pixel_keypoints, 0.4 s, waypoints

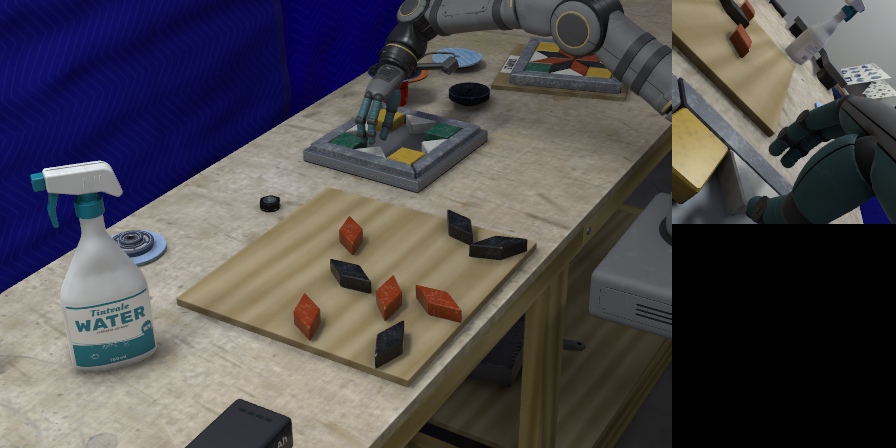R 66 -146 1781, -14 95 28, -57 16 -81, 34, tips 12 16 104, 20 62 105, 6 63 105. Base. Camera 802, -4 -87 -49

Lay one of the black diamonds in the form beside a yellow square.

R550252498549358499529362497t500498501i499502500m499498499 B500500500
